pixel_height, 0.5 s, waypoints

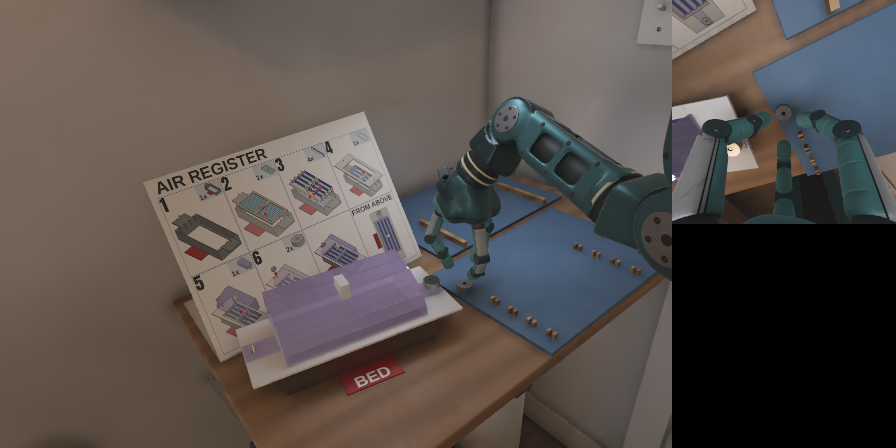R 159 458 639, 0 100 0, 94 0 -34, 36, tips 0 -27 153, 22 13 153, -23 13 152. Base. Camera 525, -6 49 87, 99 12 0

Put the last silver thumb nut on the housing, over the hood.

R463278032501500500501t500500500i500500500m500500500 B500500500
